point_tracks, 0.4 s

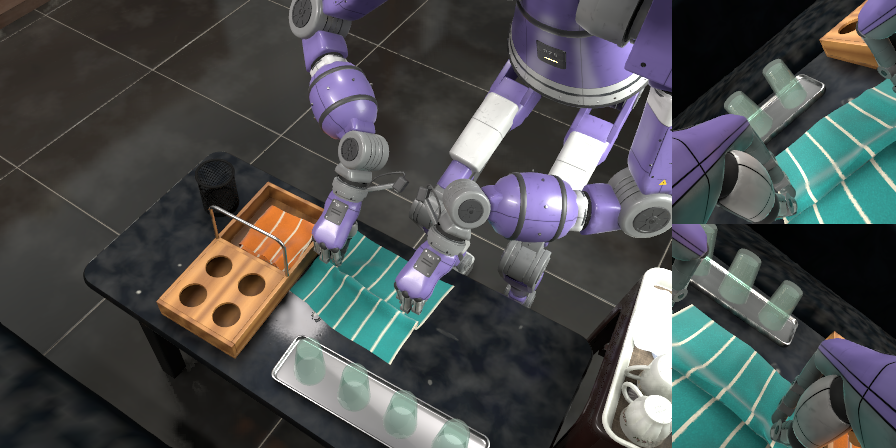R 4 67 1213, 0 62 79, -54 66 -52, 0, tips 14 39 124, 18 50 125, 7 44 68, -10 41 60. L 134 140 1154, 0 62 79, 65 -59 47, 0, tips 14 -41 124, 17 -52 126, 6 -44 72, -10 -40 64. Base. Camera 1485, 0 -62 -79
0: (337.7, 219.1, 1.119)
1: (340.1, 254.6, 1.218)
2: (334.5, 261.8, 1.208)
3: (0.014, 0.039, 0.124)
4: (0.018, 0.050, 0.125)
5: (0.007, 0.044, 0.068)
6: (-0.010, 0.041, 0.060)
10: (415.3, 262.6, 1.060)
11: (411.7, 296.4, 1.159)
12: (405.1, 303.5, 1.150)
13: (0.014, -0.041, 0.124)
14: (0.017, -0.052, 0.126)
15: (0.006, -0.044, 0.072)
16: (-0.010, -0.040, 0.064)
base: (0.000, 0.000, 0.000)

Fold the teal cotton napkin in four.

0: (337.6, 221.1, 1.123)
1: (343.2, 252.2, 1.228)
2: (331.2, 267.6, 1.206)
3: (0.015, 0.015, 0.124)
4: (0.016, 0.076, 0.126)
5: (0.007, 0.044, 0.074)
6: (-0.010, 0.040, 0.066)
10: (413.8, 265.9, 1.063)
11: (413.6, 295.8, 1.167)
12: (400.5, 310.0, 1.148)
13: (0.014, -0.018, 0.124)
14: (0.015, -0.075, 0.127)
15: (0.006, -0.044, 0.074)
16: (-0.010, -0.040, 0.066)
